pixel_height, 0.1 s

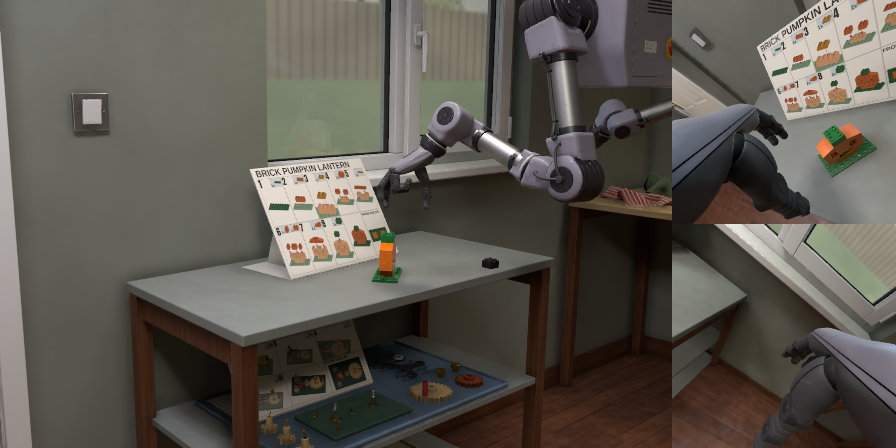R 734 279 2281, 0 100 0, -64 0 77, 96, tips 15 -12 123, 26 105 124, 5 106 125, -16 106 122, -40 102 103. L 166 275 1755, 0 100 0, 98 0 -19, 80, tips 15 1 124, 25 -94 126, 5 -95 125, -11 -40 66, -27 -38 60. Base. Camera 477, 0 18 98, 100 0 0

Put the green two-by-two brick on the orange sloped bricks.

done
